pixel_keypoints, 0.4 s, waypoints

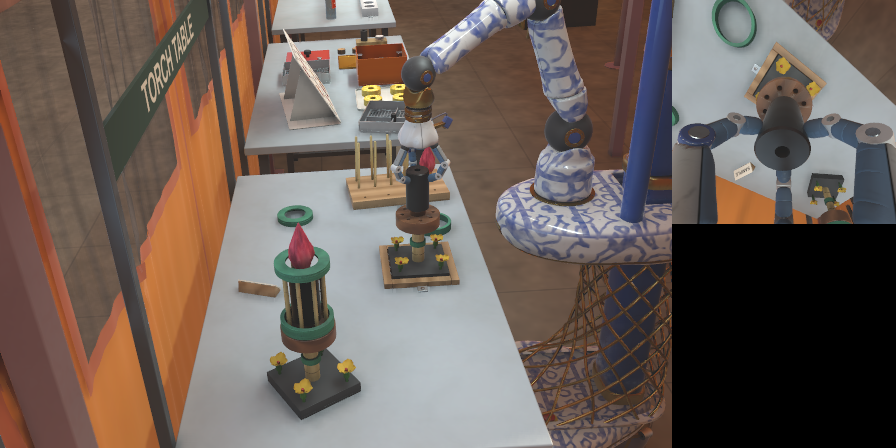R 189 -105 1684, 5 87 50, 12 49 -86, 49, tips 0 -34 139, 28 15 134, -28 16 134. Base. Camera 985, -6 -87 -49

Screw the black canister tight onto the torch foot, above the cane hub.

R580358500588424492573437508t500505498i492496497m508496497
